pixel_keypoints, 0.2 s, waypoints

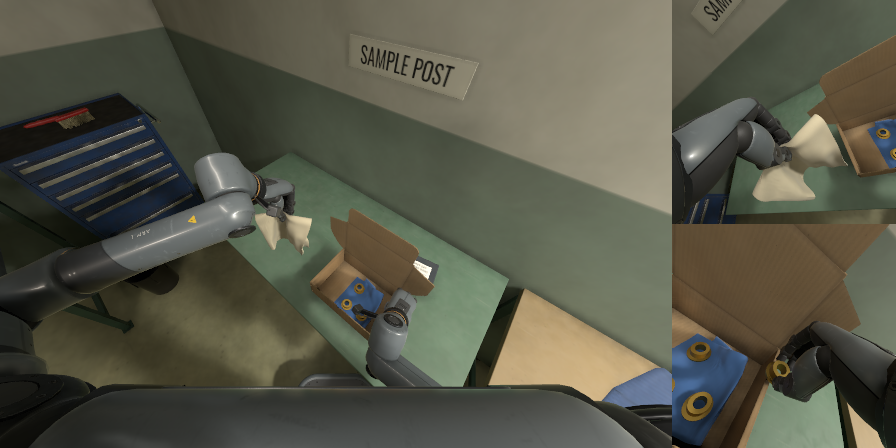R 182 258 703, 7 50 87, 64 -69 35, 19, tips 16 29 123, 25 66 125, 6 64 124, -14 60 121. L -130 -24 580, 0 61 79, -42 72 -56, 0, tips 12 -37 124, 24 -51 125, 6 -54 126, -13 -48 121. Base. Head 0 52. Camera 835, 0 -62 -79

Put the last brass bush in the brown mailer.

R552598518545615520550606512t505525491i498482493m500493497r500501500 L440431501447489501451481501t510463482i498520490m500514493r500500500 B500500500
